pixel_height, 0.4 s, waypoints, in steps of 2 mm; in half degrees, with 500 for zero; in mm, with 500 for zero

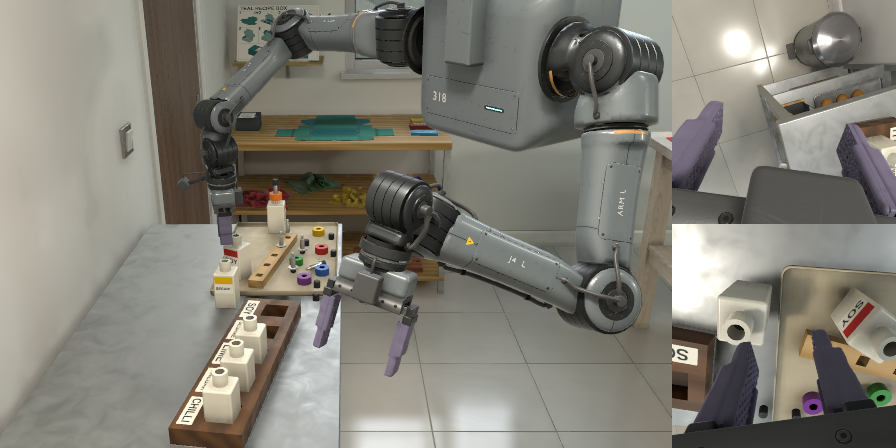R -270 629 1545, 0 100 0, -24 0 97, 44. L 23 498 809, -27 94 -20, -89 -17 42, 94. Camera 1640, 0 36 93, 100 1 0

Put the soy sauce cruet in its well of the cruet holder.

R234224498500480500500 L356350571
